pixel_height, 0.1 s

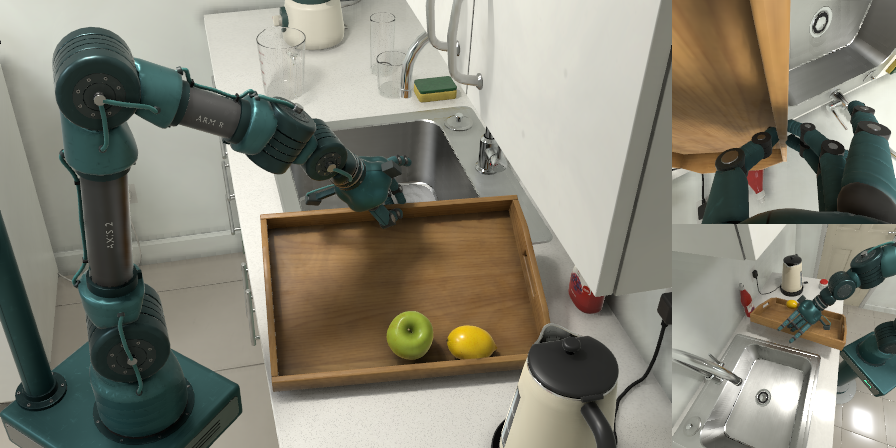R 87 919 1239, 52 75 41, -9 -43 90, 5, tips 0 -14 144, 35 79 145, 12 9 146, -12 9 146, -35 79 145. Camera 1078, -1 61 79, 100 2 0

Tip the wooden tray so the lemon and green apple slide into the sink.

R393203162501500500495t500527484i500500500m500478489r500477487l500500500
